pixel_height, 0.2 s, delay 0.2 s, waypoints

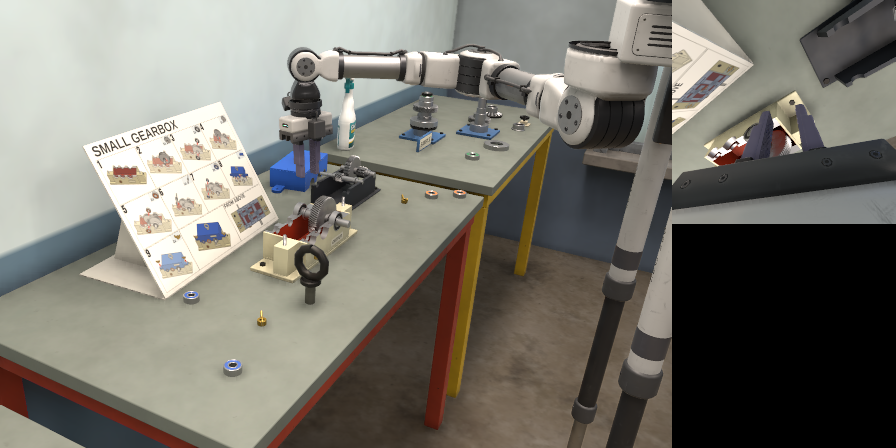R -39 442 1319, 7 100 -4, 73 -2 68, 30. Base. Camera 569, 2 40 92, 100 -5 0

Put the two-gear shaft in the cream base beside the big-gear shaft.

R320158135503540501500 B499500500
